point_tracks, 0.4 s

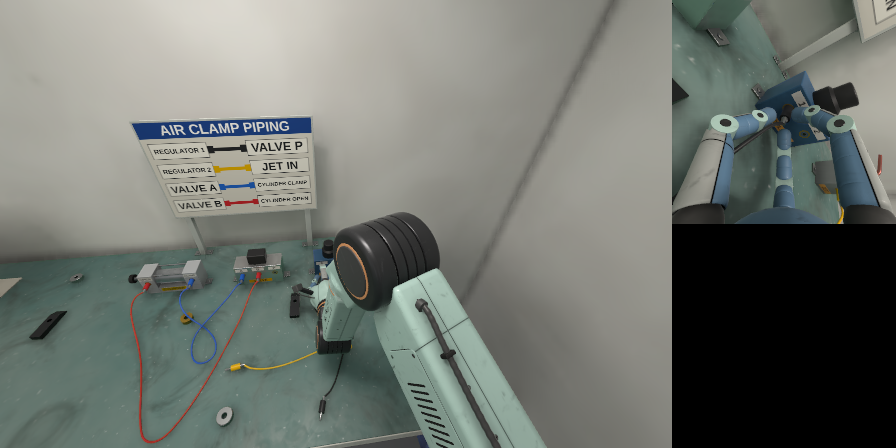R -42 163 812, -14 -38 91, 84 -53 -9, 22, tips 0 -19 146, 17 9 147, -17 10 147. Base. Head -7 38. Camera 1522, 0 -79 -61
0: (325.9, 298.4, 0.702)
1: (316.3, 277.3, 0.813)
2: (327.4, 270.5, 0.810)
3: (0.000, -0.019, 0.146)
4: (0.017, 0.009, 0.147)
5: (-0.017, 0.010, 0.147)
base: (0.000, 0.000, 0.000)
head: (-0.129, 0.655)

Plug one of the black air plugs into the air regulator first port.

0: (325.7, 300.2, 0.698)
1: (318.4, 277.6, 0.809)
2: (326.0, 273.0, 0.806)
3: (0.000, -0.013, 0.146)
4: (0.011, 0.007, 0.147)
5: (-0.011, 0.007, 0.147)
